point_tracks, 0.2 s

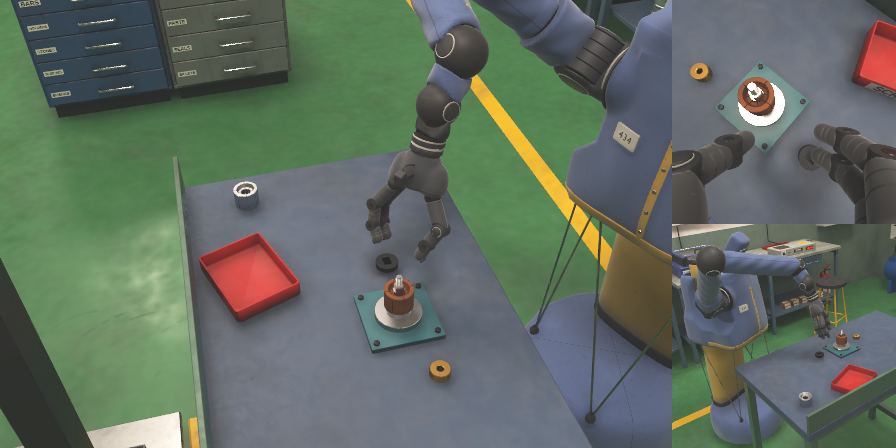R 122 31 1325, -20 89 41, -77 -40 50, 66, tips 0 -45 176, 15 43 178, -15 43 178. Base. Camera 1886, -5 -75 -66
0: (416.7, 180.7, 1.277)
1: (419.8, 249.4, 1.304)
2: (382.4, 230.4, 1.347)
3: (0.000, -0.045, 0.176)
4: (0.015, 0.043, 0.178)
5: (-0.015, 0.043, 0.178)
base: (0.000, 0.000, 0.000)

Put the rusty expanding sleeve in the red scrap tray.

0: (427.6, 184.7, 1.273)
1: (425.8, 255.3, 1.285)
2: (387.2, 236.0, 1.328)
5: (-0.015, 0.044, 0.178)
